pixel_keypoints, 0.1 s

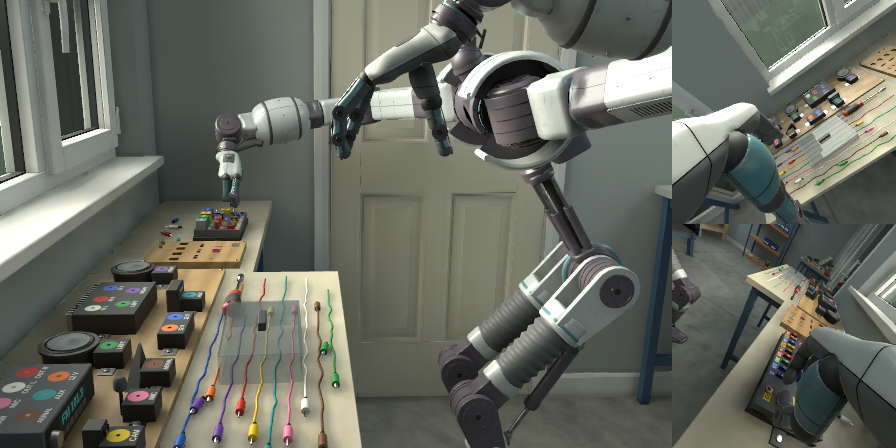R -305 -51 1932, 2 98 19, 4 19 -98, 3, tips 24 42 134, 26 75 136, 8 54 92. L 84 -114 921, 0 97 25, 100 0 -1, 119, tips 22 14 152, 30 -130 154, 6 -130 154. Base. Camera 487, 0 -97 -25

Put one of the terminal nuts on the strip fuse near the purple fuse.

R402419502404477499403479503t500500500i500500500m500500500 L560250501606380500510379500 B500500500
